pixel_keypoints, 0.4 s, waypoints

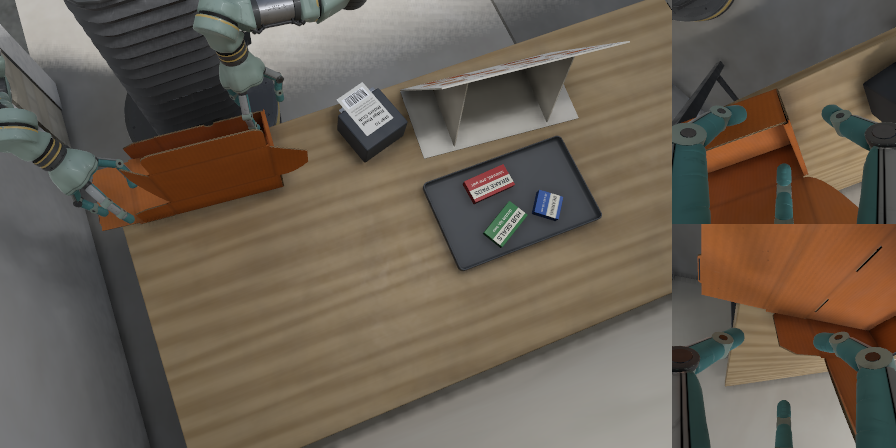R -452 -49 1100, 53 50 69, 85 -39 -37, 99, tips 0 -54 146, 37 22 146, -65 37 146. L -172 -257 1159, 18 48 86, 87 -48 9, 88, tips 0 52 147, 44 -26 147, -45 -26 147. Base. Camera 1956, 2 -27 -96

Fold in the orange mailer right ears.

R206398470258426490279433456t500508500i498498500m500500500 L383310448419342466368370460i501500500m500500500 B500500500
